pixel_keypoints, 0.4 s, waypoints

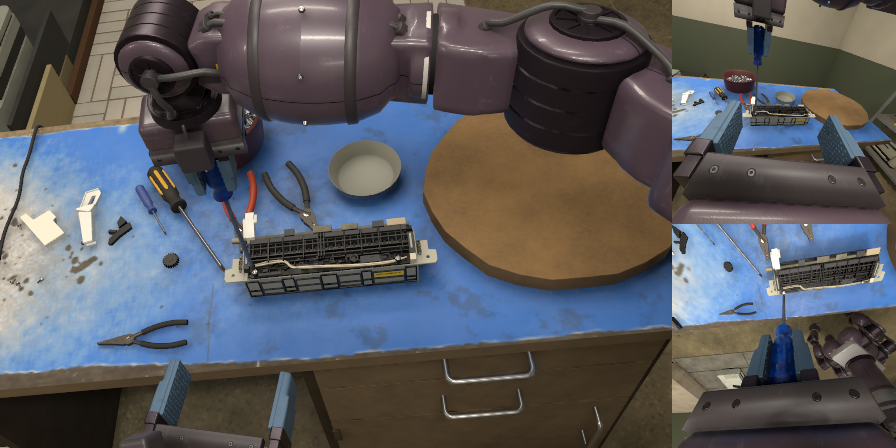R -132 -55 724, 11 58 81, 99 -14 -3, 23. L -96 148 611, 16 -81 57, 98 7 -18, 94. Camera 801, -11 -58 -80

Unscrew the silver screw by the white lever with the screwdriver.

R345304498372419504385432493 L356901498457752498335729501
